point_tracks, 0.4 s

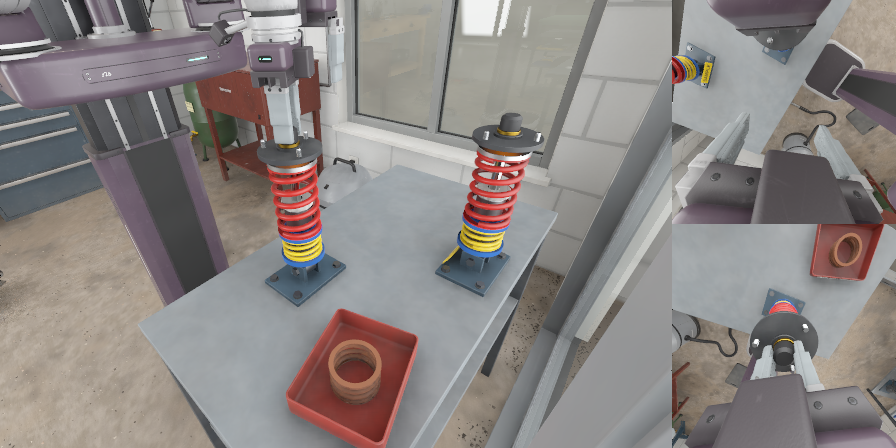R -74 -144 510, 4 82 57, -19 57 -80, 29. L -47 -274 599, 4 82 57, -91 -21 36, 94. Base. Camera 479, -4 -82 -57
0: (275.9, 41.6, 0.441)
1: (291.5, 124.5, 0.530)
2: (281.8, 135.4, 0.490)
10: (303.0, -9.0, 0.531)
11: (282.2, 70.3, 0.620)
12: (337.7, 73.3, 0.579)
base: (0.000, 0.000, 0.000)

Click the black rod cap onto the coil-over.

0: (275.7, 39.0, 0.439)
1: (292.5, 121.3, 0.533)
2: (279.9, 135.1, 0.483)
10: (302.8, -9.2, 0.531)
11: (282.1, 70.2, 0.620)
12: (337.5, 73.1, 0.579)
